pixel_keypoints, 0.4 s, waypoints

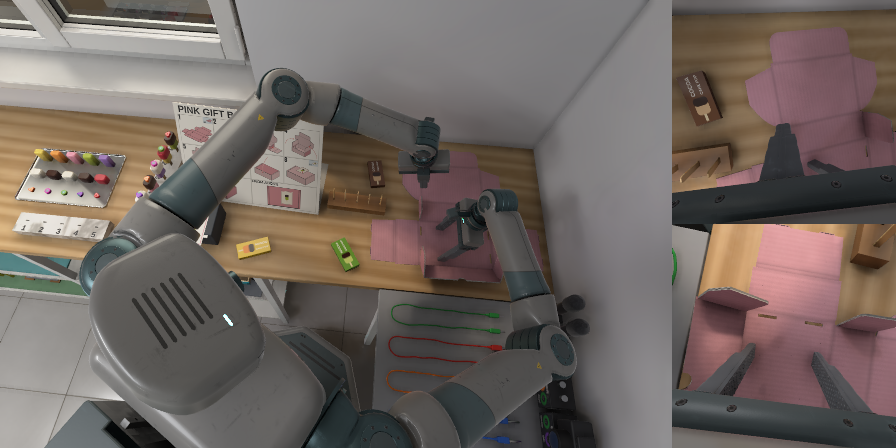R 315 55 1123, -26 40 88, 6 -90 43, 89. L 260 -121 1119, 22 29 93, 97 1 -23, 0. Base. Camera 1056, 0 -43 -90

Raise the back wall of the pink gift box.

R625507514604557511602503514 L585413518590438515581439517 B500500500
